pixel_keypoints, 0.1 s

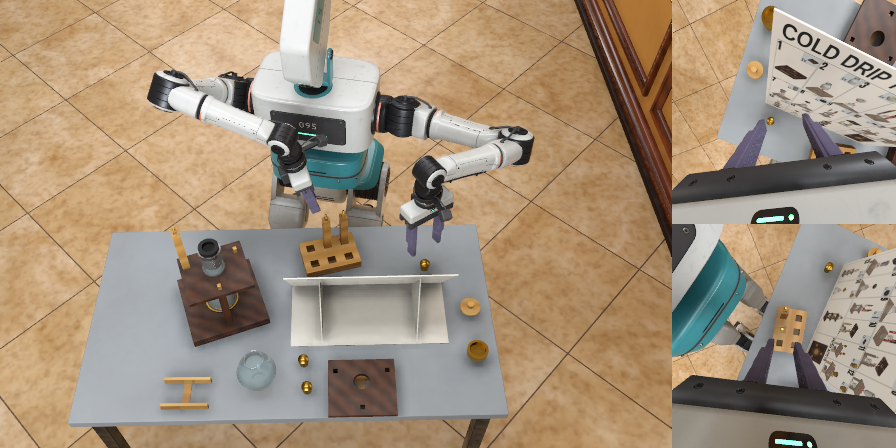R -61 -58 1844, 25 55 80, 27 75 -60, 36. L 226 50 1781, 5 65 76, -84 44 -31, 67. Base. Camera 1655, -2 -62 -79

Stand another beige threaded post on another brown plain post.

R473430514483457513489481513 L589482500 B500500500
